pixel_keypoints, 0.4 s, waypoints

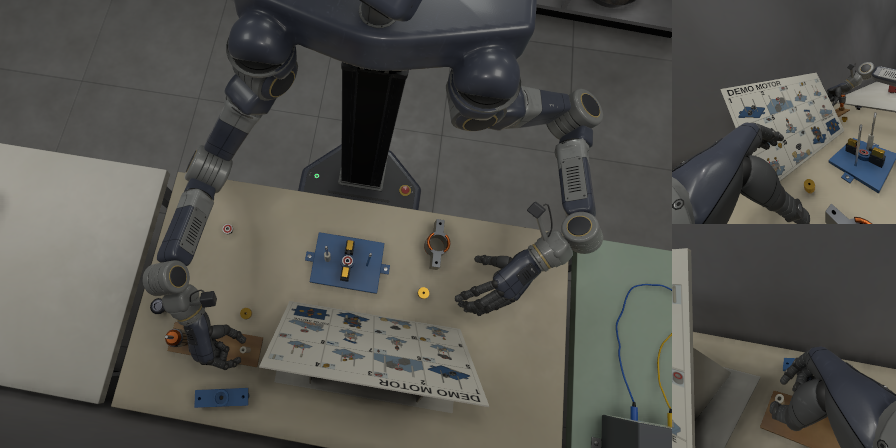R -218 280 1026, 62 31 72, -17 95 -27, 16, tips 15 25 124, 15 69 125, 7 43 74, -10 40 66, -21 39 59. L 292 119 1000, -62 16 77, 49 -69 54, 96, tips 15 12 123, 21 -106 124, 4 -106 125, -13 -107 122, -28 -104 102. Base. Camera 2010, -1 -27 -96

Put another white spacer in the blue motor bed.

R362676528407677524403696526t500500500i500500500m500500500r500500500l499500500 L684574500 B500500500
